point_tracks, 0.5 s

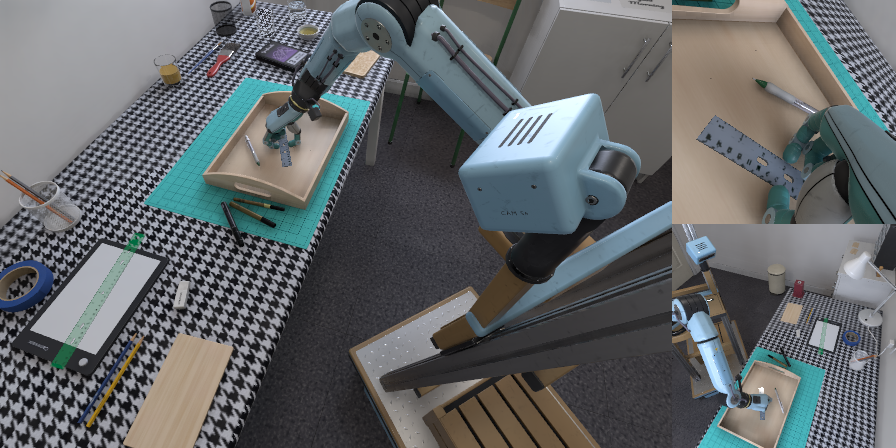R -153 -224 1057, 0 58 81, -98 16 -12, 14, tips 17 26 107, 18 65 107, 6 45 65, -10 43 57, -22 41 52. Camera 729, 0 -58 -81
0: (277.6, 112.3, 0.960)
1: (288.6, 145.7, 1.059)
2: (277.1, 147.2, 1.055)
3: (0.017, 0.026, 0.107)
4: (0.018, 0.065, 0.107)
5: (0.006, 0.045, 0.065)
6: (-0.010, 0.043, 0.057)
7: (-0.022, 0.041, 0.052)

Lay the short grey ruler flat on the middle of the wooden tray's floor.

0: (280.1, 95.0, 0.920)
1: (288.3, 132.2, 1.020)
2: (273.1, 132.9, 1.011)
3: (0.016, 0.021, 0.106)
4: (0.016, 0.072, 0.108)
5: (0.006, 0.043, 0.073)
6: (-0.010, 0.042, 0.061)
7: (-0.021, 0.039, 0.058)
